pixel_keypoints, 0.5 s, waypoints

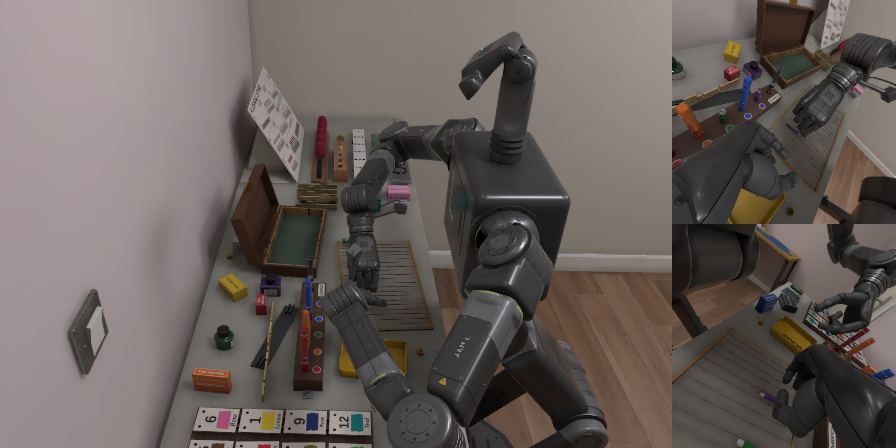R 88 158 1425, 7 86 50, 4 50 -86, 2, tips 18 34 105, 18 58 107, 6 43 73, -10 40 65, -21 39 59. L 86 172 1265, 72 19 67, 68 -1 -73, 11, tips 15 -28 125, 16 -65 126, 7 -44 74, -10 -40 66, -21 -39 60. Base. Camera 980, 2 -83 -56

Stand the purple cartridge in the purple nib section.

R533540506533595509535606504t500500501i500502501m500500501r500500501l500500500 L499606500t500500500i500500500m500500500r500500500l501500500
